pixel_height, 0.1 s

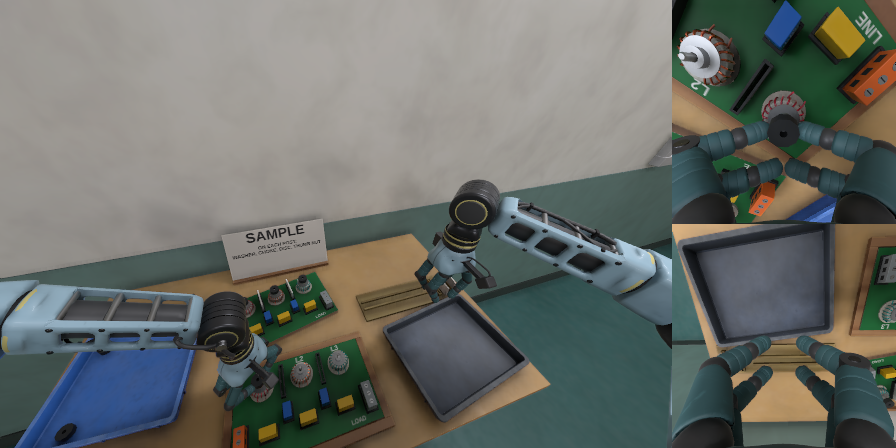R 231 412 324, 0 100 0, -96 0 -28, 24, tips 19 -20 131, 19 20 131, -19 20 131, -19 -21 131. L -177 550 197, 0 100 0, -56 0 -83, 19, tips 19 17 109, 19 -18 109, -19 -9 105, -19 9 105. Base. Camera 588, 0 58 81, 100 0 0

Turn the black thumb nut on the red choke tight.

R438288176500500500500t500500500i500500500m500499500r500500500 L256374038500548500485t500498499i500503499m500500500r500500500 B500500500
